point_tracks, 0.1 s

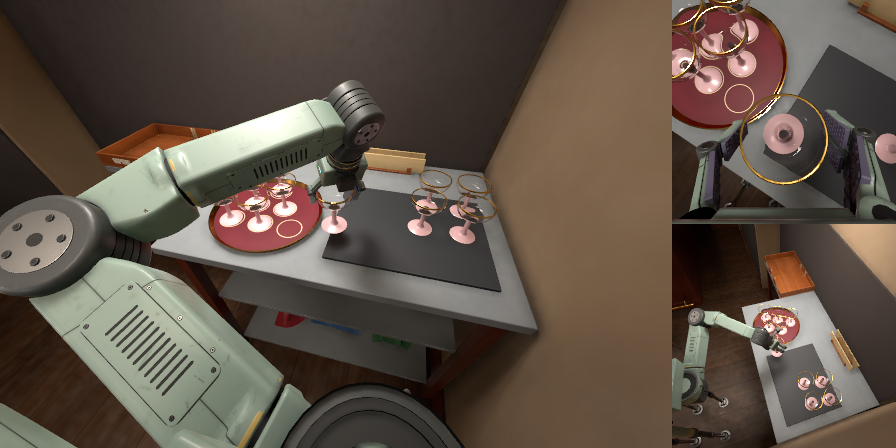R -6 -71 583, -13 35 93, 95 -22 22, 90. Camera 508, 0 -72 -69
0: (340.1, 164.5, 0.471)
1: (309.9, 197.7, 0.571)
2: (353.8, 189.0, 0.595)

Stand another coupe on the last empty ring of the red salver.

0: (319.0, 161.1, 0.485)
1: (291.5, 196.0, 0.578)
2: (331.8, 184.7, 0.611)
